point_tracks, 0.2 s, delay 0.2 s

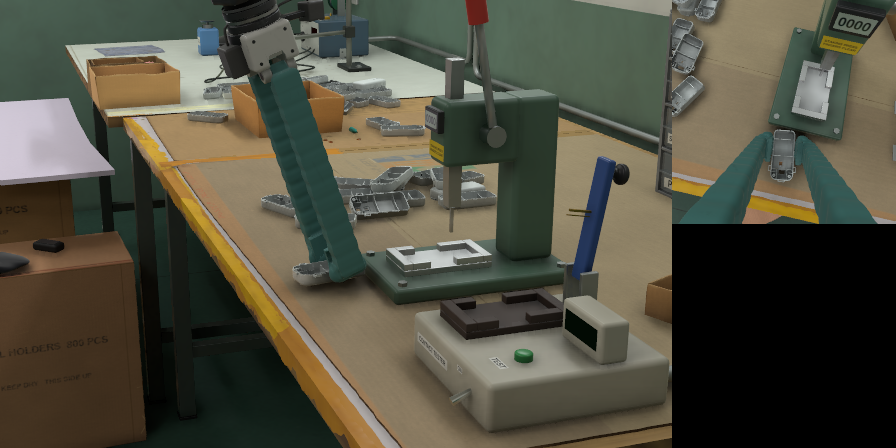R -2 36 1335, 30 87 40, 41 26 -87, 40. Camera 1220, -1 -96 -30
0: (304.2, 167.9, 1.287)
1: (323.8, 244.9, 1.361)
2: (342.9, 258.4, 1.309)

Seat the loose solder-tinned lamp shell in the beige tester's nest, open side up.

0: (303.4, 132.0, 1.274)
1: (323.7, 212.1, 1.347)
2: (341.9, 223.8, 1.297)
